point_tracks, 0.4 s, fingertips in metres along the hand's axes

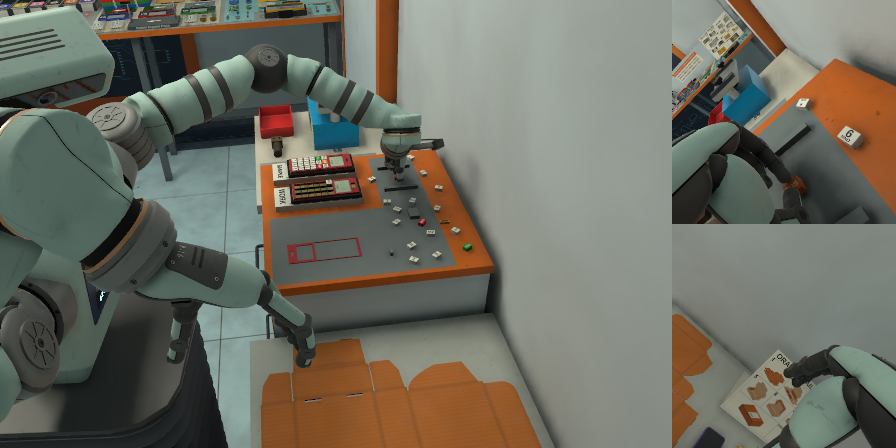R -76 99 471, 4 80 60, 100 -5 0, 81, tips 13 -10 103, 18 89 104, 3 90 105. L 136 -108 1366, 9 79 61, 22 58 -78, 3, tips 15 -26 90, 16 -47 92, 6 -37 60. Base. Camera 1666, -4 -80 -60
0: (212.9, 226.8, 0.400)
1: (174.1, 351.8, 0.471)
2: (301.9, 345.4, 0.471)
3 thumb: (0.013, -0.010, 0.103)
4 index: (0.018, 0.089, 0.104)
5 middle: (0.003, 0.090, 0.105)
10: (393.0, 129.3, 1.293)
11: (396.3, 178.4, 1.357)
12: (393.3, 173.2, 1.375)
13 thumb: (0.015, -0.026, 0.090)
14 index: (0.016, -0.047, 0.092)
15 middle: (0.006, -0.037, 0.060)
base: (0.000, 0.000, 0.000)

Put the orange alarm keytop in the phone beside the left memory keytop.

0: (211.5, 226.6, 0.399)
1: (172.9, 351.6, 0.471)
2: (300.8, 345.3, 0.471)
10: (375.1, 118.1, 1.262)
11: (378.0, 169.3, 1.325)
12: (379.2, 164.5, 1.341)
13 thumb: (0.015, -0.030, 0.089)
14 index: (0.016, -0.043, 0.091)
15 middle: (0.006, -0.037, 0.058)
